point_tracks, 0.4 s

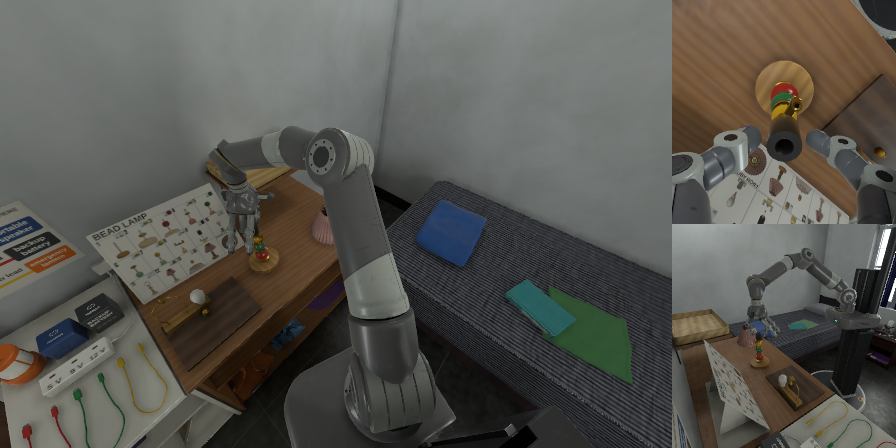R -300 6 903, 0 68 73, -8 73 -68, 43, tips 0 -34 176, 30 125 157, 0 32 178, -30 125 157. Base. Camera 1649, 0 -69 -73
0: (243.1, 199.6, 0.816)
1: (254.5, 218.4, 0.925)
2: (249.2, 231.1, 0.882)
3: (0.000, -0.034, 0.176)
4: (0.030, 0.125, 0.157)
5: (0.000, 0.032, 0.178)
6: (-0.030, 0.125, 0.157)
base: (0.000, 0.000, 0.000)

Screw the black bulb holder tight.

0: (243.1, 199.6, 0.816)
1: (253.6, 218.7, 0.924)
2: (250.0, 230.7, 0.883)
3: (0.000, -0.031, 0.176)
5: (0.000, 0.028, 0.178)
6: (-0.030, 0.124, 0.157)
